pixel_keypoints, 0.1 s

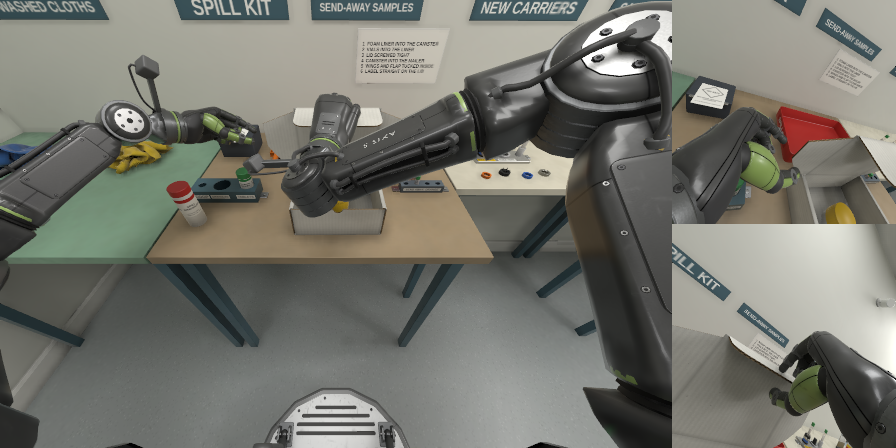R -2 -204 474, 18 -27 95, 11 -95 -29, 15, tips 15 24 124, 16 64 125, 7 44 75, -10 40 66, -21 39 59. L -203 -211 544, 87 23 43, 15 71 -69, 24, tips 15 -20 125, 15 -74 125, 6 -43 74, -10 -41 66, -22 -39 60. Base. Head 0 46. Camera 1259, 0 -69 -72

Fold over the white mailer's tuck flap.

R485308403497354432500320431t500498500i499504500m500500500r500500499l500500500 L356332500413373495414358504t500500500i500500500m500499500r500500500l500500500 B500500500 E499500
